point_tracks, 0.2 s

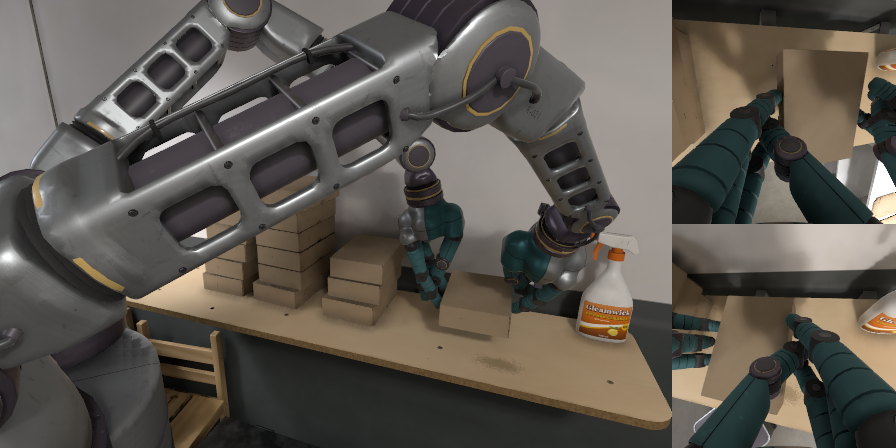R 416 150 955, 3 53 85, 96 23 -18, 0, tips 0 39 222, 37 15 249, 0 56 251, -37 18 249. L 274 151 1009, 30 88 36, 88 -12 -45, 0, tips 0 -37 227, 37 -15 249, 0 -58 252, -37 -17 249. Camera 1658, -1 -95 -30
0: (530.7, 264.3, 0.853)
1: (507.1, 285.6, 0.957)
2: (515.9, 287.8, 0.954)
3: (0.000, 0.039, 0.222)
4: (0.037, 0.015, 0.249)
5: (0.000, 0.056, 0.251)
6: (-0.037, 0.018, 0.249)
10: (434.8, 242.0, 0.966)
11: (449.1, 283.6, 1.004)
12: (441.0, 284.0, 1.013)
13: (0.000, -0.037, 0.227)
14: (0.037, -0.015, 0.249)
15: (0.000, -0.058, 0.252)
16: (-0.037, -0.017, 0.249)

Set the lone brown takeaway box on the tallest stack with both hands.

0: (528.6, 264.1, 0.856)
1: (504.5, 285.0, 0.960)
2: (513.2, 287.3, 0.957)
3: (0.000, 0.054, 0.208)
4: (0.037, 0.014, 0.249)
5: (0.000, 0.028, 0.250)
6: (-0.037, -0.002, 0.244)
10: (436.3, 241.9, 0.963)
11: (451.1, 283.6, 1.001)
12: (443.0, 284.1, 1.010)
13: (0.000, -0.056, 0.214)
14: (0.037, -0.008, 0.247)
15: (0.000, -0.016, 0.249)
16: (-0.037, -0.005, 0.246)
